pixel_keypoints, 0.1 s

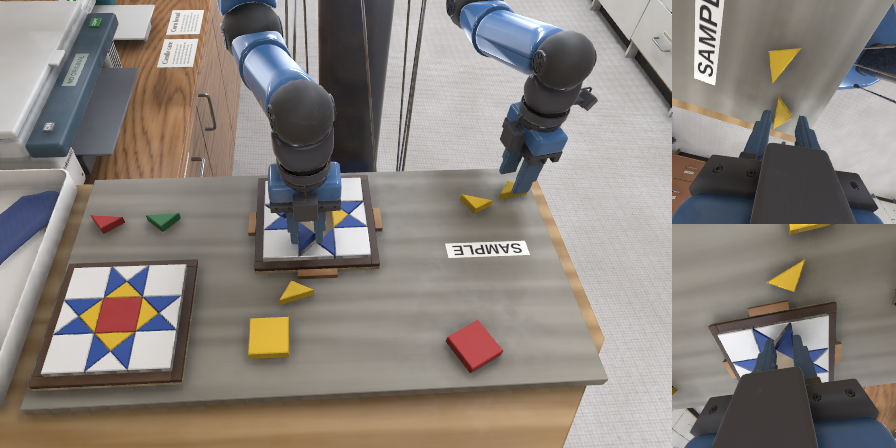R -44 12 769, -2 63 78, -100 4 -5, 26. L 302 -80 864, -2 62 78, -25 -76 60, 37. Base. Camera 669, 2 -63 -77

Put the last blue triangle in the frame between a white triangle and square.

R468432510483514508457516508 L698352511 B500500500
